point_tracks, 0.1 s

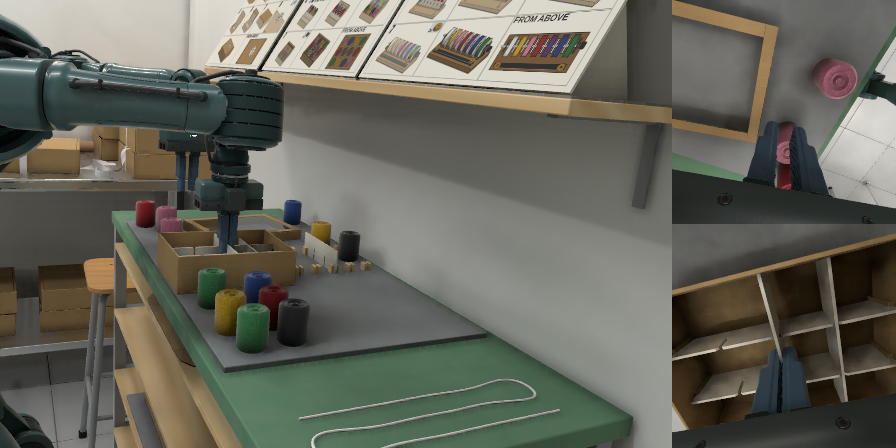R -195 43 1119, -9 97 23, 89 -2 46, 1. L -316 -83 1331, -10 97 22, -80 6 -60, 13. Base. Camera 369, 9 -97 -22
0: (228.8, 180.5, 1.092)
1: (219.5, 247.2, 1.115)
2: (231.1, 246.7, 1.124)
10: (188.0, 126.8, 1.305)
11: (178.1, 183.9, 1.321)
12: (192.8, 183.6, 1.341)
base: (0.000, 0.000, 0.000)

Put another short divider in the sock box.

0: (229.2, 184.0, 1.094)
1: (220.2, 250.5, 1.116)
2: (231.2, 250.0, 1.125)
10: (187.9, 126.7, 1.305)
11: (178.0, 183.8, 1.321)
12: (192.7, 183.5, 1.341)
